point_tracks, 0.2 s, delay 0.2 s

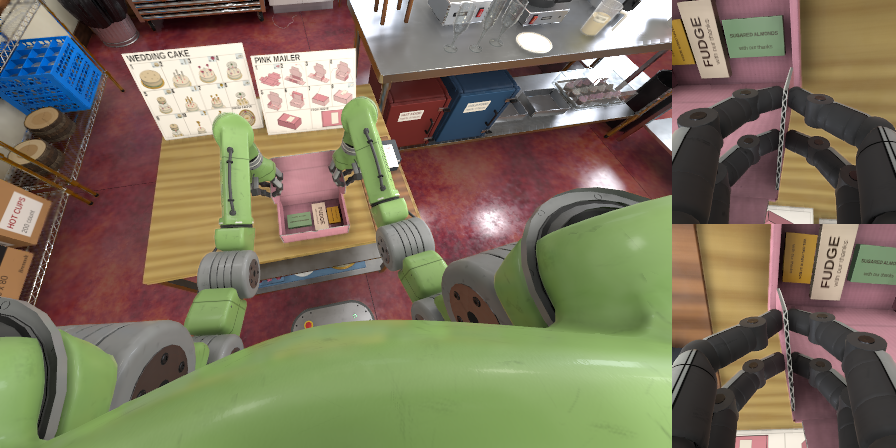R 25 -150 766, -12 39 91, -95 21 -22, 0, tips 19 -6 145, 18 7 146, -18 9 145, -18 -5 146. L -206 -111 745, 8 36 93, -99 11 5, 0, tips 18 8 144, 18 -6 143, -18 -7 144, -18 7 143. Base. Camera 1603, 2 -41 -91
0: (348.9, 153.5, 0.657)
1: (345.3, 177.2, 0.768)
2: (339.6, 178.2, 0.764)
3: (0.019, -0.006, 0.145)
4: (0.018, 0.007, 0.146)
5: (-0.018, 0.009, 0.145)
6: (-0.018, -0.005, 0.146)
10: (255.9, 166.7, 0.633)
11: (267.9, 188.9, 0.745)
12: (274.0, 188.2, 0.744)
13: (0.018, 0.008, 0.144)
14: (0.018, -0.006, 0.143)
15: (-0.018, -0.007, 0.144)
16: (-0.018, 0.007, 0.143)
base: (0.000, 0.000, 0.000)

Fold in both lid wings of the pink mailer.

0: (349.1, 169.8, 0.651)
1: (342.3, 185.1, 0.768)
2: (336.3, 184.4, 0.764)
3: (0.019, 0.008, 0.138)
4: (0.018, -0.014, 0.134)
5: (-0.018, -0.010, 0.135)
6: (-0.018, 0.014, 0.135)
10: (260.9, 183.2, 0.629)
11: (273.3, 196.2, 0.748)
12: (279.0, 193.7, 0.747)
13: (0.018, 0.000, 0.139)
14: (0.018, 0.007, 0.136)
15: (-0.018, 0.007, 0.136)
16: (-0.018, -0.007, 0.136)
